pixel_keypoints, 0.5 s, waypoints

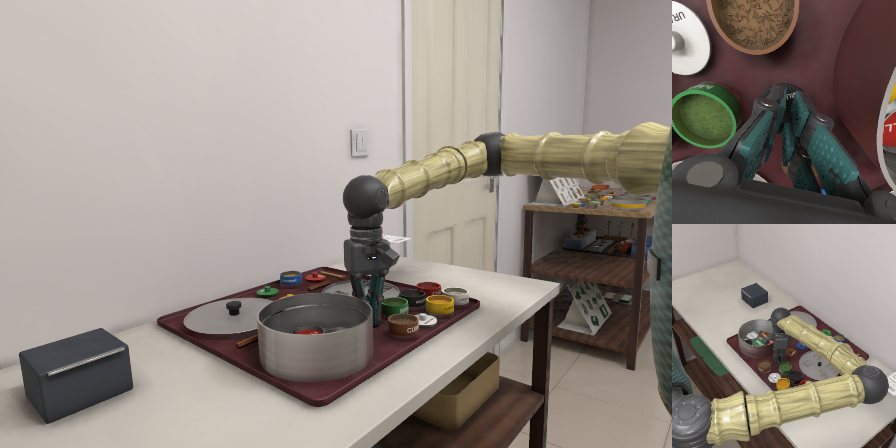R 65 176 893, 4 99 17, -95 8 -29, 9. Base. Camera 361, -4 -98 -17

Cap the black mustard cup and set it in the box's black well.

R539501512546587510536589513 B500500500
